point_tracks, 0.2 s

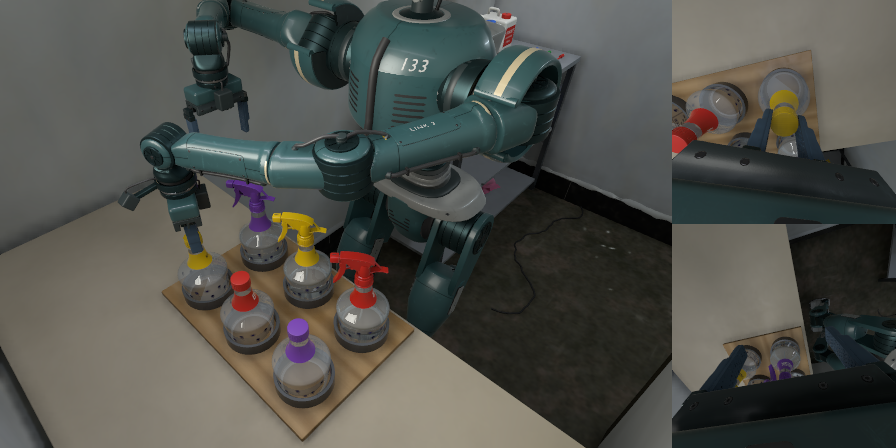R -250 -195 990, 0 76 65, 71 -46 53, 110. L -272 30 869, 2 75 66, -35 -61 71, 32. Base. Camera 748, -1 -76 -65
0: (211.6, 81.7, 0.912)
1: (195.3, 145.0, 0.955)
2: (245.3, 124.2, 1.025)
10: (178.4, 188.7, 0.790)
11: (192.2, 230.3, 0.887)
12: (195.5, 247.4, 0.850)
base: (0.000, 0.000, 0.000)

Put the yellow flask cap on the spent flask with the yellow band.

0: (211.0, 82.0, 0.912)
1: (194.8, 145.4, 0.955)
2: (244.9, 124.5, 1.024)
10: (178.5, 192.5, 0.793)
11: (195.4, 238.5, 0.879)
12: (191.3, 245.6, 0.864)
